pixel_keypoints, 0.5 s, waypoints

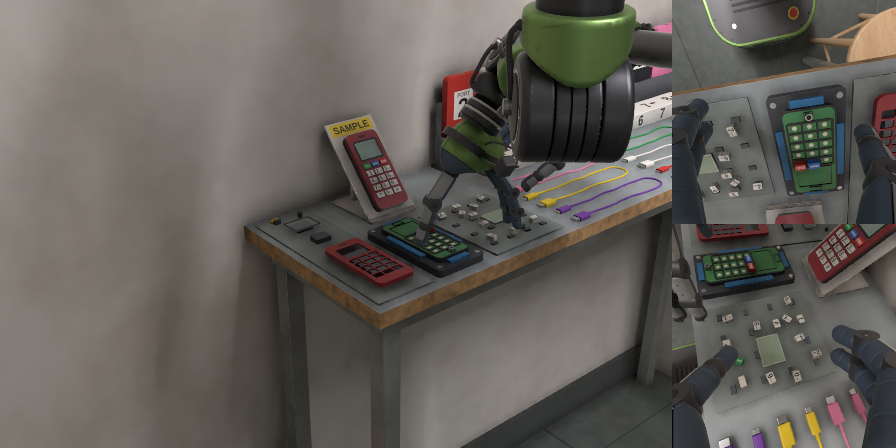R 275 -92 1242, -68 71 17, -37 -54 76, 85, tips 0 -51 146, 12 50 146, -12 50 146. L 187 3 1123, 3 91 42, -93 18 -32, 126, tips 0 75 145, 12 -74 146, -12 -73 147. Base. Camera 534, -3 -90 -42

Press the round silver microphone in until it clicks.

R730327500693437499655386501t500500500i500500501m500500501 L634381500596512505665491495t500480500i500521500m500520500 B500500500
